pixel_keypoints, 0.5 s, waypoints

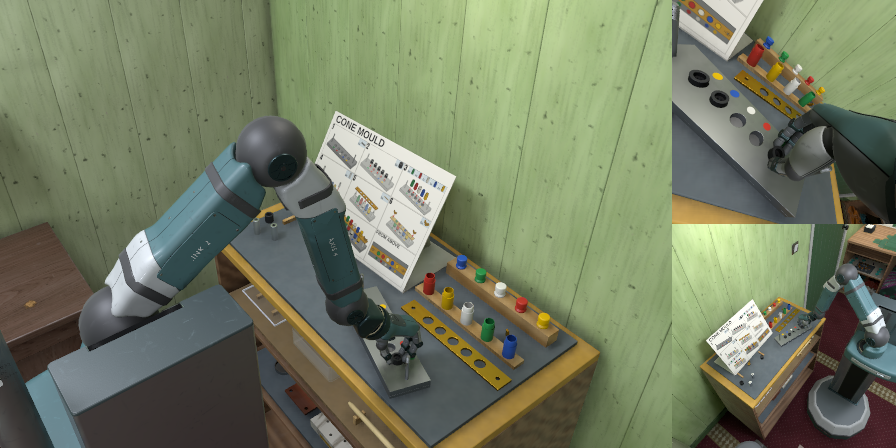R 124 266 1320, 4 80 60, 91 -27 31, 15, tips 16 31 124, 24 62 125, 6 60 125. Base. Camera 1918, -1 -80 -60

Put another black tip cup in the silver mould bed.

R561632500549701499570689502t500496500i500504500m500506500 B500500500
